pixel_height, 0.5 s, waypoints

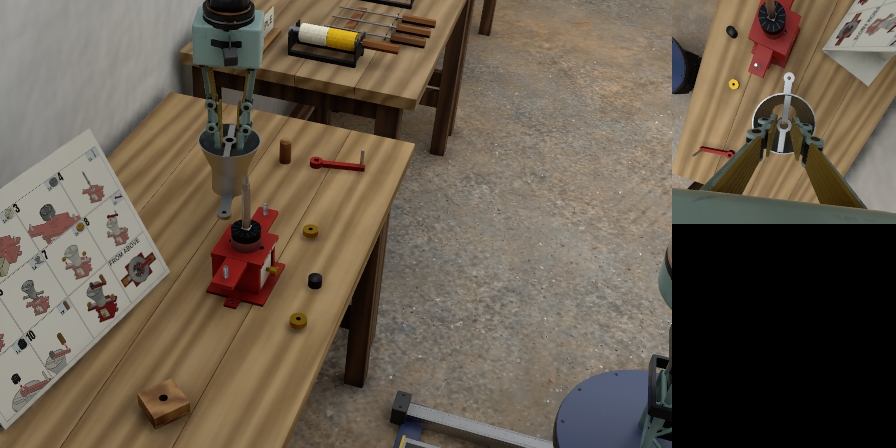R -149 893 1412, -1 100 0, -100 -1 2, 27. Camera 1078, 4 61 79, 100 -6 0

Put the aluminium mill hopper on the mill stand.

R238098334500519499490
